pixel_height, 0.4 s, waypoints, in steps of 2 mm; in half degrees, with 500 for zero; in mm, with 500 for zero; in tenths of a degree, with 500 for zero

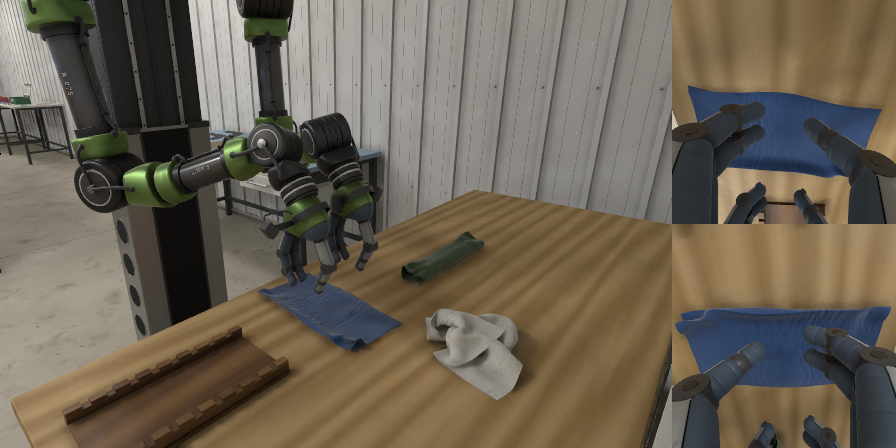R -54 343 664, -1 100 2, -73 -2 68, 34, tips 0 -26 146, 12 25 147, -12 25 147. L 24 336 741, -2 100 2, 67 3 -74, 33, tips 0 26 146, 12 -25 147, -12 -25 146. Base. Camera 1279, 0 34 94, 100 1 0

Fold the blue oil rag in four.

R305279469t500500500i500500500m500500500 L347262469500505501499t500500500i500500500m500500500 B500500500
